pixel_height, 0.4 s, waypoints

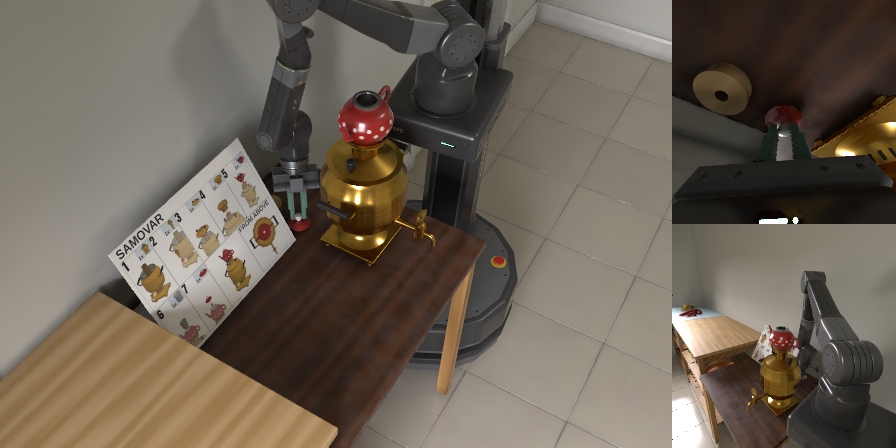R -95 1391 1345, 4 94 -34, 99 0 13, 17. Camera 1429, 0 73 69, 100 0 0

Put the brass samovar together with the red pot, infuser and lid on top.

R297208055500500500491
